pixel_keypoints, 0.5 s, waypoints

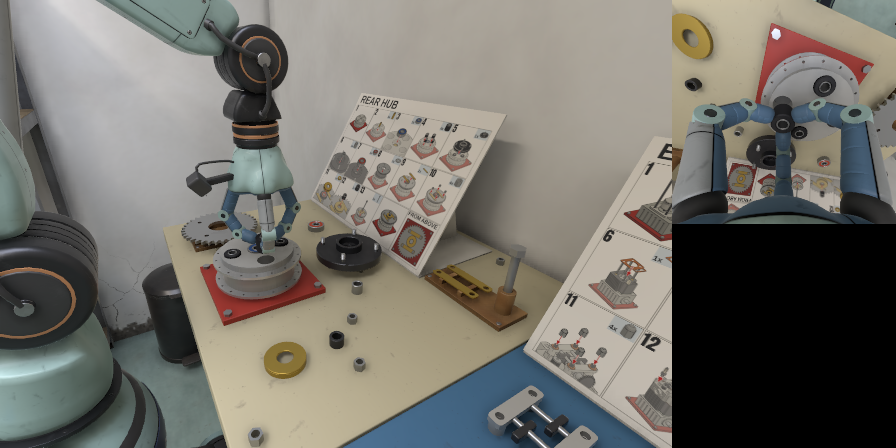R -107 29 536, -1 91 42, -30 -40 86, 21, tips 0 -20 132, 16 8 132, -16 8 132. Base. Camera 345, 1 -91 -42

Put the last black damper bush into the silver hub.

R424423508430543518428531494t500504498i495497497m505497497
